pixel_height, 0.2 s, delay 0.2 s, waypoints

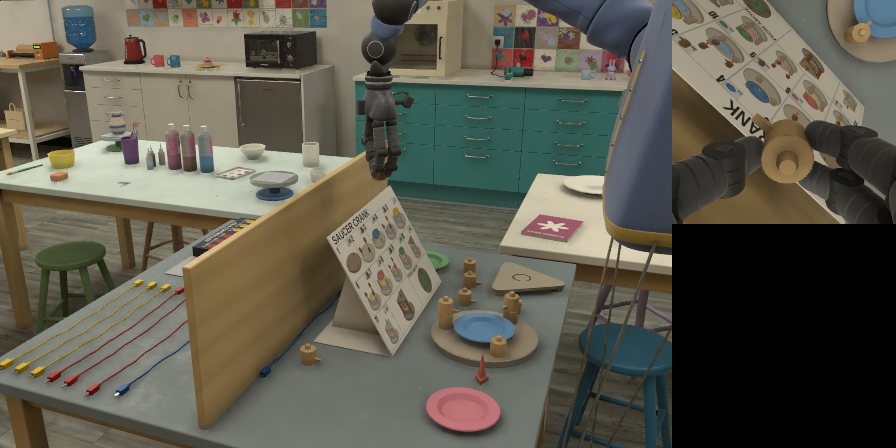R 88 400 1510, -1 100 1, 32 2 -95, 23, tips 0 -24 176, 15 23 178, -15 20 178. Base. Camera 786, -1 34 94, 100 2 0

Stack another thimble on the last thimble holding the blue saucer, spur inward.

R430217296499472499486t500512496i500492497m500491497 B501499500
